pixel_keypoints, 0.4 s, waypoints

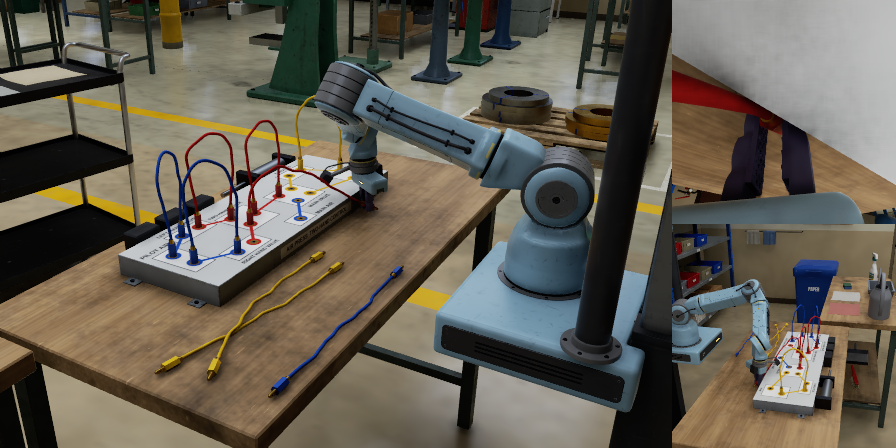R 72 -49 1710, 8 89 45, -44 -37 82, 12. Base. Camera 685, 1 -91 -42

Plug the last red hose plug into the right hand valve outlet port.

R527368478524444478521439473 B500500500
